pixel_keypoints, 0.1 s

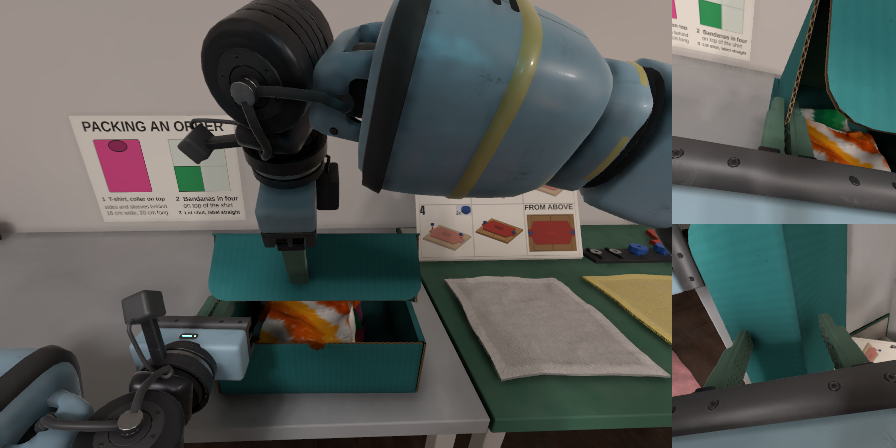R -43 26 361, -1 64 76, -3 -76 64, 70. L -153 98 420, 0 -38 92, 100 2 0, 3. Base. Head 0 24. Camera 391, 0 -91 -41

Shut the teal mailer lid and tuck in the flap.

R453423524463580529466494515 L346708497399603497379602497 B500500500
